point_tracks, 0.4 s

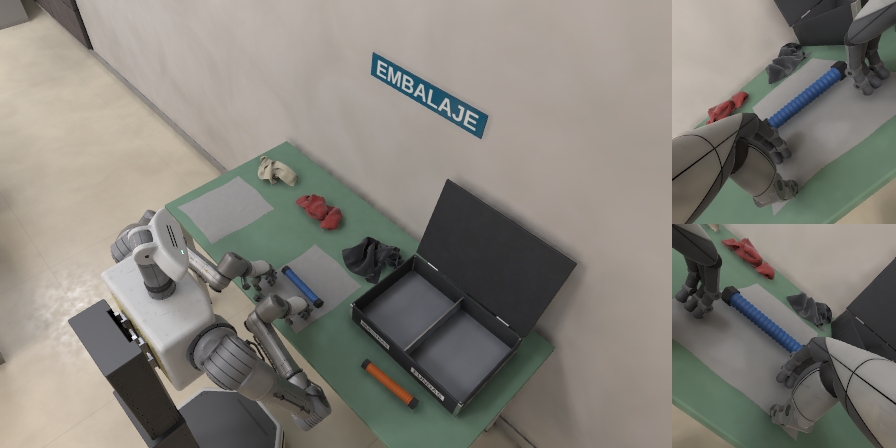R -150 345 1816, -2 67 74, 71 -51 48, 32, tips 15 26 134, 25 74 135, 7 75 135, -11 75 132. L -276 238 1907, -2 66 75, -79 45 -42, 32, tips 15 -27 134, 24 -75 135, 6 -75 135, -11 -75 131. Base. Camera 1603, 2 -67 -75
0: (293.1, 298.4, 1.727)
1: (289.2, 320.7, 1.804)
2: (299.7, 312.2, 1.829)
3: (0.015, 0.026, 0.134)
4: (0.025, 0.074, 0.135)
5: (0.007, 0.075, 0.135)
6: (-0.011, 0.075, 0.132)
10: (261.1, 265.9, 1.817)
11: (258.2, 287.8, 1.896)
12: (269.5, 281.0, 1.918)
13: (0.015, -0.027, 0.134)
14: (0.024, -0.075, 0.135)
15: (0.006, -0.075, 0.135)
16: (-0.011, -0.075, 0.131)
base: (0.000, 0.000, 0.000)

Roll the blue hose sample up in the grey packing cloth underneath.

0: (292.8, 299.1, 1.729)
1: (289.0, 321.4, 1.806)
2: (299.4, 312.9, 1.831)
3: (0.014, 0.026, 0.134)
4: (0.025, 0.075, 0.135)
6: (-0.011, 0.076, 0.132)
10: (261.0, 266.3, 1.819)
11: (258.1, 288.2, 1.898)
12: (269.5, 281.4, 1.920)
13: (0.015, -0.027, 0.135)
15: (0.007, -0.075, 0.135)
16: (-0.011, -0.076, 0.131)
